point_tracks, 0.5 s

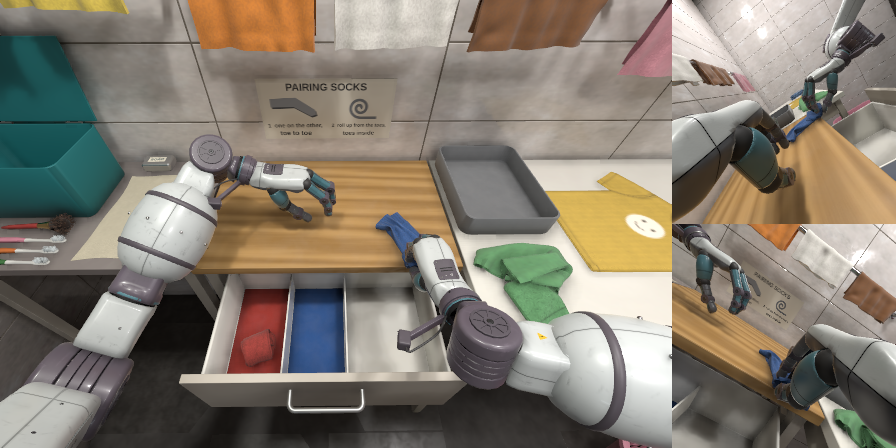R 168 86 646, -2 16 99, -3 -99 16, 8, tips 21 43 153, 30 70 154, 6 72 154. L -47 -29 713, 50 58 64, -87 34 37, 36, tips 21 -30 153, 30 -86 154, 6 -86 154. Base. Head 0 48. Camera 1409, 0 -67 -74
0: (432.8, 261.2, 0.528)
1: (414.0, 269.6, 0.644)
2: (413.1, 256.5, 0.649)
3: (0.021, 0.043, 0.153)
4: (0.030, 0.070, 0.154)
5: (0.006, 0.072, 0.154)
10: (284.2, 176.5, 0.636)
11: (305.4, 214.9, 0.724)
12: (325.2, 206.6, 0.703)
13: (0.021, -0.030, 0.153)
14: (0.030, -0.086, 0.154)
15: (0.006, -0.086, 0.154)
base: (0.000, 0.000, 0.000)
head: (0.000, 0.837)

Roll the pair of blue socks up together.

0: (431.7, 236.5, 0.535)
1: (415.2, 264.3, 0.638)
2: (413.0, 253.5, 0.648)
3: (0.021, 0.045, 0.153)
4: (0.030, 0.068, 0.154)
5: (0.006, 0.071, 0.154)
10: (284.3, 176.4, 0.636)
11: (305.4, 214.9, 0.724)
12: (325.3, 206.5, 0.703)
13: (0.021, -0.029, 0.153)
15: (0.006, -0.086, 0.155)
head: (0.000, 0.835)
